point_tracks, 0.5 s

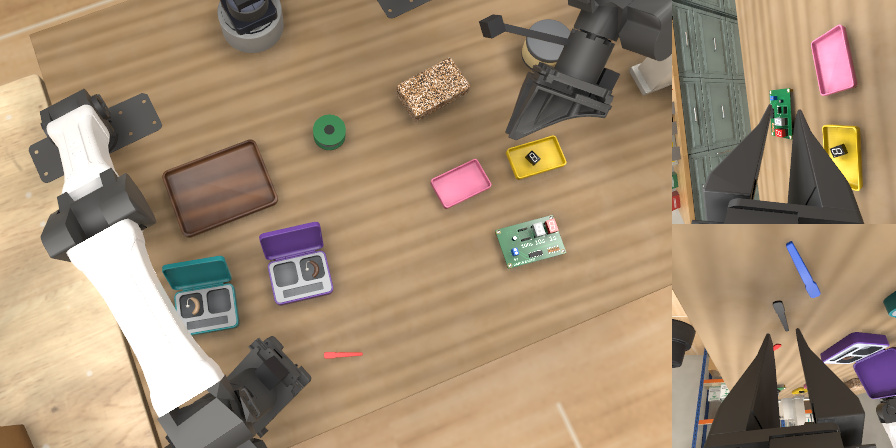R -90 220 870, 36 -11 92, -69 -70 19, 22. L 242 -129 879, -32 87 38, 7 -38 92, 22. Camera 1817, 0 -25 -97
0: (220.5, 422.3, 0.759)
1: (278.2, 398.8, 0.866)
2: (257.3, 375.5, 0.874)
10: (552.8, 41.4, 0.834)
11: (510.7, 124.1, 0.898)
12: (516.5, 131.6, 0.860)

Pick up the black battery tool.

0: (224.3, 419.9, 0.775)
1: (279.2, 396.3, 0.882)
2: (261.5, 376.6, 0.889)
10: (552.7, 41.3, 0.834)
11: (510.6, 124.0, 0.898)
12: (516.4, 131.5, 0.860)
